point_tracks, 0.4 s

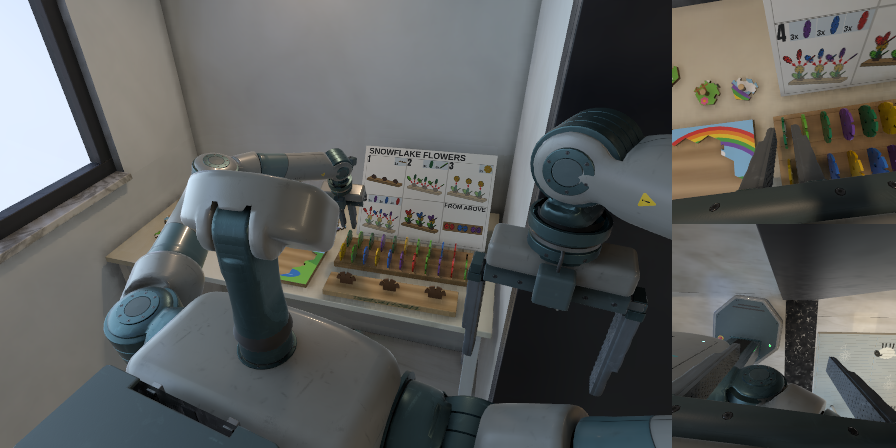R 228 160 514, 5 84 54, 89 20 -40, 128. L 41 -3 1388, 15 61 78, 95 13 -28, 22. Base. Camera 845, -5 -84 -54
0: (550.9, 280.6, 0.449)
1: (465.2, 340.1, 0.544)
2: (600.8, 381.1, 0.484)
10: (342.7, 197.3, 1.295)
11: (354.3, 223.0, 1.382)
12: (341.5, 221.3, 1.394)
base: (0.000, 0.000, 0.000)

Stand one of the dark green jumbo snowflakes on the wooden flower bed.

0: (550.9, 280.5, 0.450)
1: (465.2, 340.1, 0.543)
2: (600.8, 381.2, 0.484)
10: (342.6, 203.2, 1.306)
11: (354.1, 228.2, 1.393)
12: (341.4, 226.5, 1.405)
